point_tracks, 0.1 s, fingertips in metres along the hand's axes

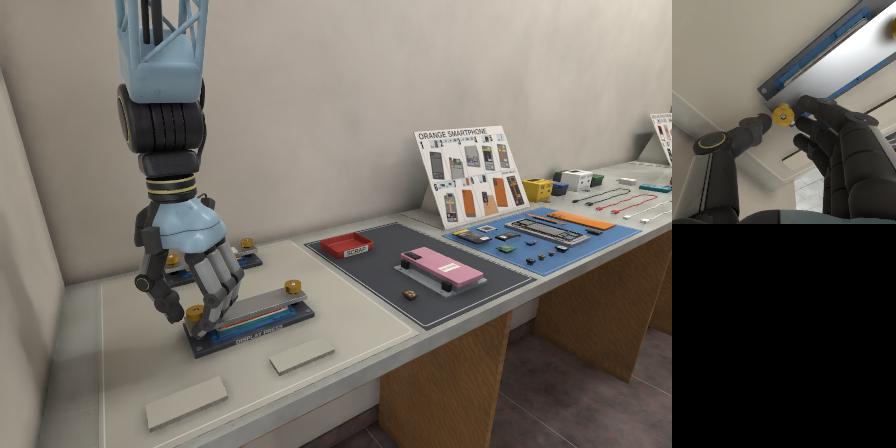R -216 130 537, 1 94 33, 99 4 -15, 31, tips 0 -29 176, 30 26 178, 0 26 178, -30 26 178. Base. Camera 358, -1 -94 -33
0: (179.3, 235.0, 0.498)
1: (175.6, 308.2, 0.541)
2: (207.4, 311.0, 0.533)
3 thumb: (0.000, -0.029, 0.176)
4 index: (0.030, 0.026, 0.178)
5 middle: (0.000, 0.026, 0.178)
6 ring: (-0.030, 0.026, 0.178)
base: (0.000, 0.000, 0.000)

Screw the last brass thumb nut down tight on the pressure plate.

0: (182.6, 234.6, 0.498)
1: (176.4, 312.1, 0.531)
2: (212.4, 306.2, 0.545)
3 thumb: (0.000, -0.029, 0.175)
4 index: (0.030, 0.027, 0.178)
6 ring: (-0.030, 0.025, 0.178)
